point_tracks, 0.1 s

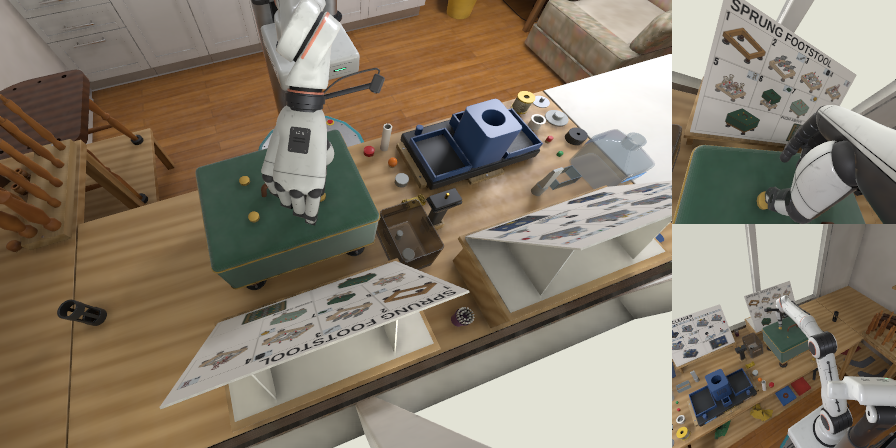R -41 -44 628, 2 46 89, -18 88 -44, 27, tips 21 33 177, 21 101 178, 9 62 105, -14 57 94, -30 55 85. Base. Camera 798, -2 -46 -89
0: (309.6, 165.3, 0.521)
1: (317.4, 192.3, 0.639)
2: (312.5, 211.5, 0.618)
3: (0.021, 0.033, 0.177)
4: (0.021, 0.101, 0.178)
5: (0.009, 0.062, 0.105)
6: (-0.014, 0.057, 0.094)
7: (-0.030, 0.055, 0.085)
base: (0.000, 0.000, 0.000)

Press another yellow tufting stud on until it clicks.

0: (310.3, 169.0, 0.533)
1: (317.8, 194.7, 0.650)
2: (313.0, 213.8, 0.629)
4: (0.021, 0.100, 0.178)
6: (-0.014, 0.057, 0.093)
7: (-0.030, 0.056, 0.084)
